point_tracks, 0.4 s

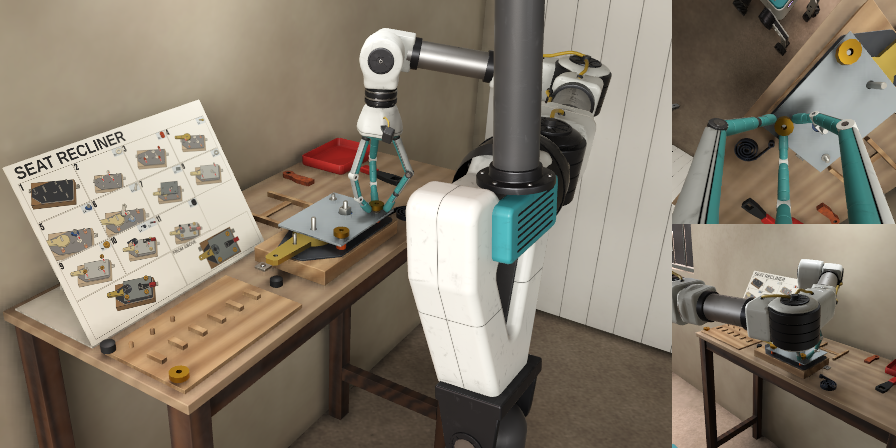R 79 -38 1526, -1 90 43, -92 -18 34, 27, tips 0 -20 199, 18 10 199, -18 9 199. Base. Camera 708, 1 -90 -44
0: (377.9, 145.2, 1.474)
1: (387.1, 205.5, 1.518)
2: (364.2, 201.4, 1.534)
3: (0.000, -0.020, 0.199)
4: (0.018, 0.010, 0.199)
5: (-0.018, 0.009, 0.199)
base: (0.000, 0.000, 0.000)

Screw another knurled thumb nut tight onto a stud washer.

0: (378.3, 145.4, 1.474)
1: (378.7, 206.4, 1.514)
2: (372.4, 200.7, 1.538)
3: (0.000, -0.007, 0.195)
4: (0.000, 0.001, 0.193)
5: (0.000, -0.001, 0.193)
